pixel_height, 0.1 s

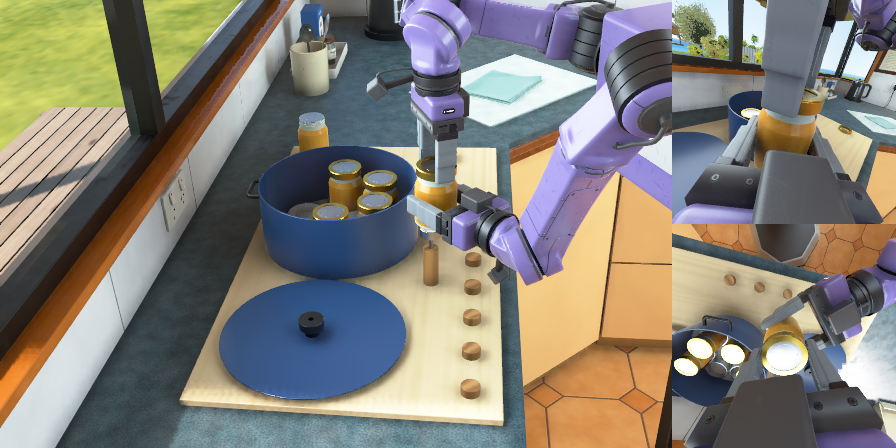R 117 571 1112, 0 100 0, 25 0 -97, 62. L 112 631 1117, -58 0 81, 81 0 58, 67. Base. Camera 817, -3 51 86, 100 6 0

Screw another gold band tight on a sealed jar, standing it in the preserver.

R436163247500533500489 L432196187500500500488 B500500500
